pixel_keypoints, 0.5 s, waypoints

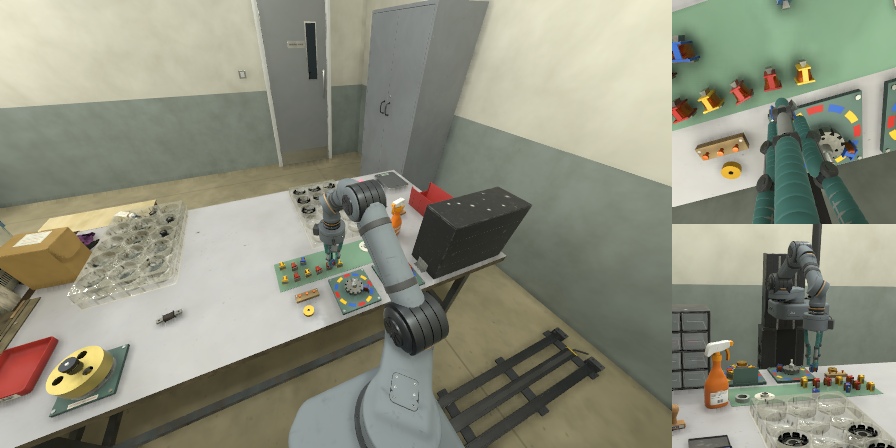R -15 153 957, 0 76 65, 66 -49 57, 22. Base. Camera 820, 0 -77 -64

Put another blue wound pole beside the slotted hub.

R504542440502572457507572431
